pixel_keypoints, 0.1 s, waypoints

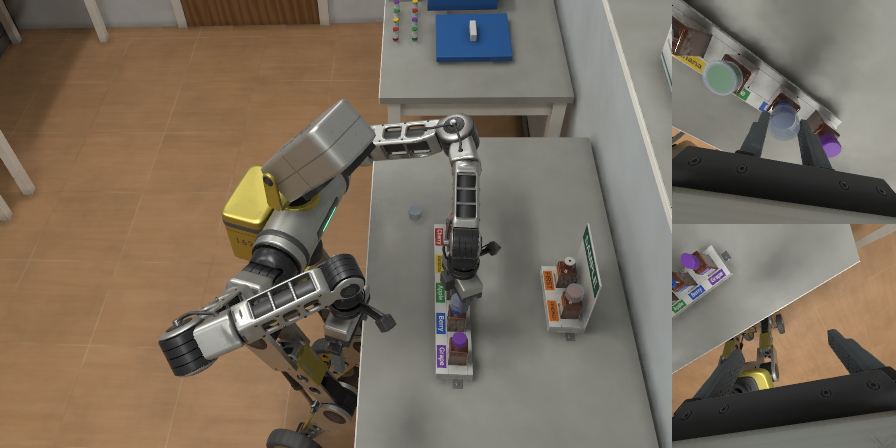R 28 222 1310, 8 64 76, -38 73 -57, 110. L 284 174 1576, 8 64 76, 31 71 -63, 38. Base. Camera 1469, -8 -64 -76

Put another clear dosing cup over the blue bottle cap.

R510619500 L624569505626628506616602503 B500500500
